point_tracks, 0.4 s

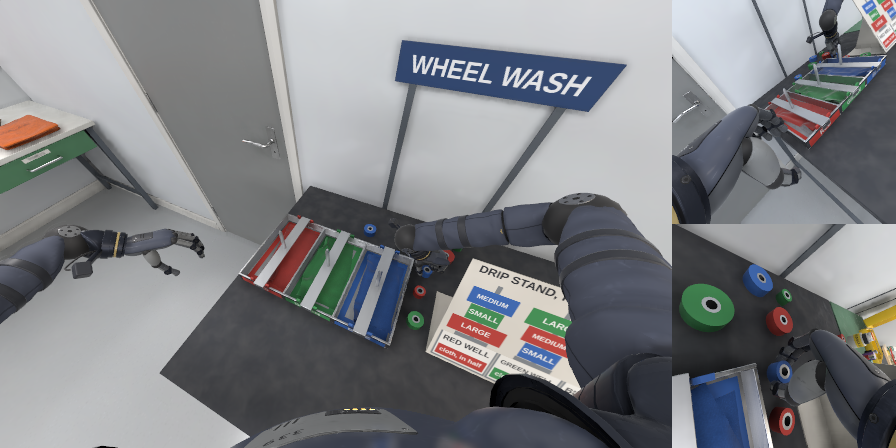R 296 152 760, 8 77 63, 94 -27 22, 27, tips 16 25 124, 24 68 125, 7 67 125, -10 42 56, -22 42 51. L -402 104 629, 35 64 68, -75 63 -20, 60, tips 15 -9 124, 21 -84 125, 4 -84 125, -13 -84 122, -27 -86 109. Base. Head -8 50. Camera 715, 0 -64 -77
0: (432.5, 243.1, 0.684)
1: (419.5, 271.8, 0.755)
2: (431.7, 267.2, 0.765)
3: (0.016, 0.025, 0.124)
4: (0.024, 0.068, 0.125)
5: (0.007, 0.067, 0.125)
6: (-0.010, 0.042, 0.056)
7: (-0.022, 0.042, 0.051)
10: (146.6, 234.4, 0.548)
11: (173.5, 271.3, 0.621)
12: (199.5, 251.7, 0.637)
13: (0.015, -0.009, 0.124)
14: (0.021, -0.084, 0.125)
15: (0.004, -0.084, 0.125)
16: (-0.013, -0.084, 0.122)
17: (-0.027, -0.086, 0.109)
base: (0.000, 0.000, 0.000)
head: (-0.138, 0.873)

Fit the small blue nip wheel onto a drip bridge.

0: (435.6, 233.4, 0.650)
1: (424.0, 263.8, 0.721)
2: (432.5, 260.5, 0.729)
3: (0.017, 0.038, 0.122)
4: (0.022, 0.060, 0.124)
5: (0.006, 0.061, 0.123)
6: (-0.011, 0.043, 0.055)
7: (-0.021, 0.041, 0.051)
10: (146.5, 234.4, 0.547)
11: (173.5, 271.3, 0.621)
12: (199.4, 251.8, 0.637)
